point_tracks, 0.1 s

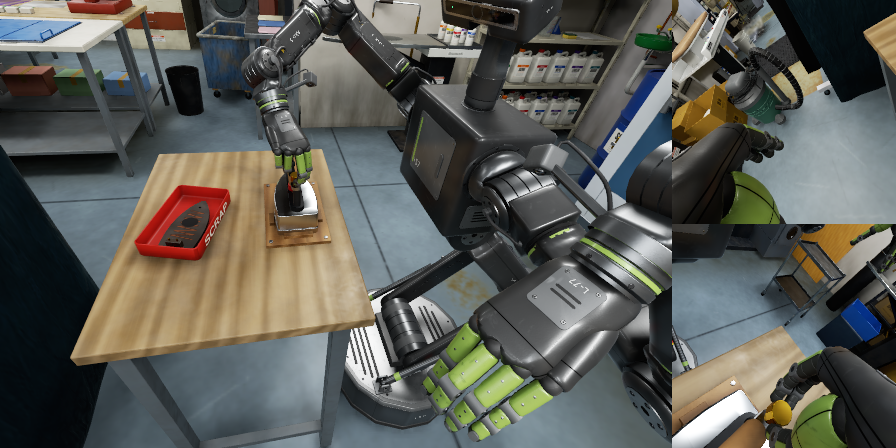R -89 -108 724, -6 75 66, 55 57 -61, 18, tips 14 30 124, 24 63 126, 6 63 125, -10 43 56, -22 42 50. L 144 140 324, -7 76 65, 89 -24 38, 96, tips 15 12 123, 21 -106 124, 4 -106 125, -13 -107 122, -28 -104 102. Base. Camera 1406, 6 -76 -65
0: (293.7, 122.8, 0.645)
1: (291.0, 170.2, 0.735)
2: (299.2, 178.5, 0.712)
3: (0.014, 0.030, 0.124)
4: (0.024, 0.063, 0.126)
5: (0.006, 0.063, 0.125)
6: (-0.010, 0.043, 0.056)
7: (-0.022, 0.042, 0.050)
10: (537.0, 288.8, 0.246)
11: (519.0, 341.9, 0.346)
12: (434.4, 389.9, 0.302)
13: (0.015, 0.012, 0.123)
14: (0.021, -0.106, 0.124)
15: (0.004, -0.106, 0.125)
16: (-0.013, -0.107, 0.122)
17: (-0.028, -0.104, 0.102)
base: (0.000, 0.000, 0.000)

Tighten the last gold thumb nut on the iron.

0: (294.7, 122.2, 0.646)
1: (295.0, 171.0, 0.733)
2: (296.3, 176.7, 0.716)
3: (0.017, 0.046, 0.119)
4: (0.022, 0.054, 0.123)
5: (0.006, 0.055, 0.122)
7: (-0.021, 0.042, 0.050)
10: (537.9, 288.9, 0.246)
11: (519.5, 342.0, 0.346)
12: (434.9, 390.0, 0.301)
